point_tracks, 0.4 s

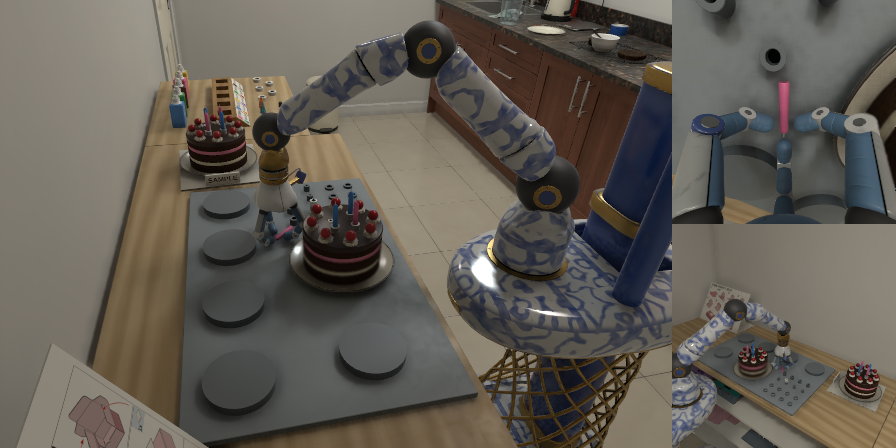R -130 32 1093, -2 84 55, 45 50 -74, 26, tips 0 -21 133, 18 10 132, -18 11 132. Base. Camera 645, 2 -84 -55
0: (273.8, 190.1, 1.028)
1: (272.5, 232.1, 1.110)
2: (280.0, 242.8, 1.076)
3: (0.000, -0.021, 0.133)
4: (0.018, 0.010, 0.132)
5: (-0.018, 0.011, 0.132)
base: (0.000, 0.000, 0.000)

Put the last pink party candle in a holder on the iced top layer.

0: (273.9, 191.9, 1.030)
1: (273.1, 234.4, 1.111)
2: (279.5, 243.6, 1.081)
3: (0.000, -0.017, 0.133)
4: (0.015, 0.009, 0.132)
5: (-0.015, 0.009, 0.132)
